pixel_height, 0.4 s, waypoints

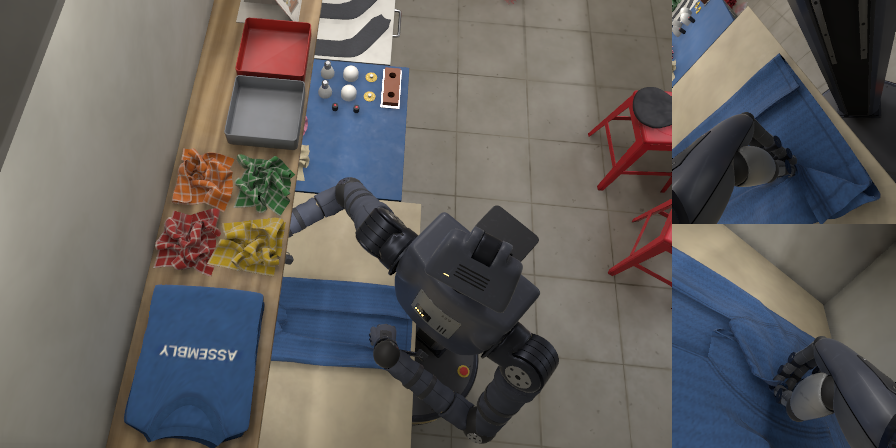R -233 1748 487, -4 99 -13, -27 -14 -95, 0, tips 15 43 121, 22 57 125, 4 58 124, -13 53 122, -28 55 110. L 179 1755 339, -2 98 -20, -10 -20 -97, 0, tips 14 -41 126, 22 -51 126, 4 -51 127, -13 -47 122, -28 -49 109. Base. Camera 1784, 1 92 39, 100 -1 0

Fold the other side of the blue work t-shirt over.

R254298036500500500531t500479503i500514500m501514501r500518500l500514500 L385346029500500500529t501519499i498480499m500480499r500482500l500477500 B500500500
